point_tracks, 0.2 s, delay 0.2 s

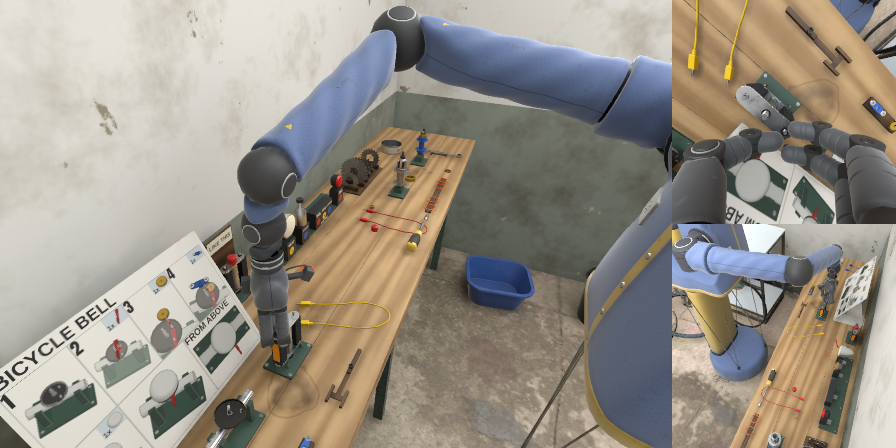R -127 224 808, -2 85 53, 23 52 -82, 1, tips 0 -13 159, 15 14 161, -15 7 158. Base. Camera 736, 2 -84 -54
0: (268.8, 287.9, 0.744)
1: (272.3, 328.6, 0.816)
2: (273.4, 336.2, 0.799)
3: (0.000, -0.013, 0.159)
4: (0.015, 0.014, 0.161)
5: (-0.015, 0.007, 0.158)
base: (0.000, 0.000, 0.000)

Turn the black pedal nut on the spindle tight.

0: (270.5, 289.9, 0.739)
1: (270.2, 332.1, 0.807)
2: (278.3, 336.4, 0.798)
3: (0.000, -0.009, 0.158)
4: (0.015, 0.009, 0.160)
5: (-0.015, 0.007, 0.160)
